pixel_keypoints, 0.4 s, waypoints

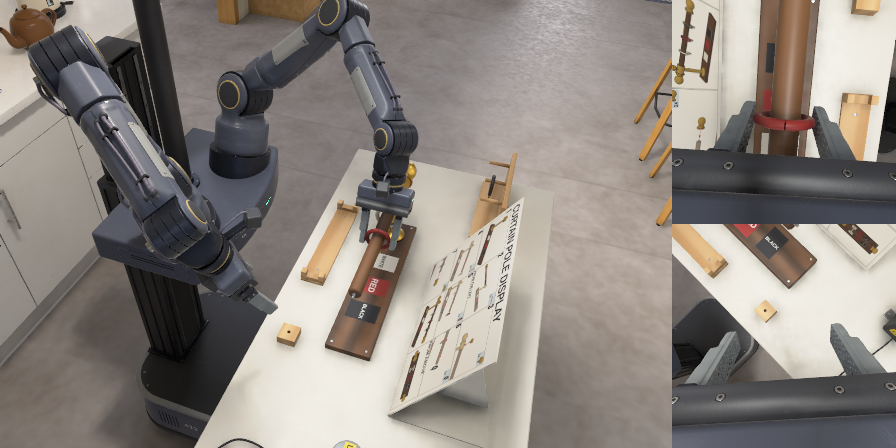R -136 109 991, 41 46 79, 51 60 -62, 90. L 89 34 1223, -13 91 40, -94 -24 24, 55. Base. Camera 1022, 3 -73 -68

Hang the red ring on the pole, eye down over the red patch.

R381549500 L550445503521515505561531502 B500500500
